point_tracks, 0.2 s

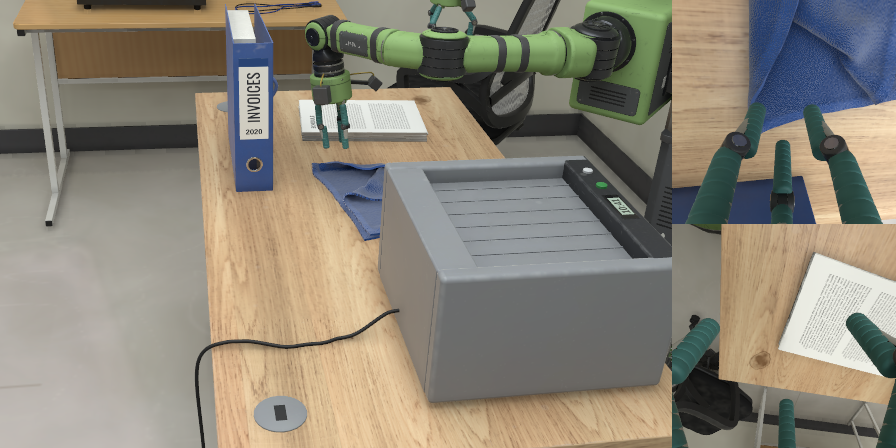R 252 -426 2069, -3 88 48, -58 37 -72, 102. L 4 -177 1880, 11 91 40, 63 25 -74, 37. Camera 839, 4 -88 -48
0: (448.0, -11.1, 2.011)
1: (455.7, 34.7, 2.112)
2: (429.8, 46.5, 2.025)
10: (330.1, 84.6, 1.832)
11: (345.1, 141.9, 1.859)
12: (328.4, 137.2, 1.901)

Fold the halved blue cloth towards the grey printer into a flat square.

0: (448.1, -11.3, 2.011)
1: (455.8, 34.6, 2.113)
2: (429.8, 46.3, 2.025)
10: (360.8, 86.7, 1.798)
11: (371.5, 145.0, 1.834)
12: (354.0, 139.0, 1.869)
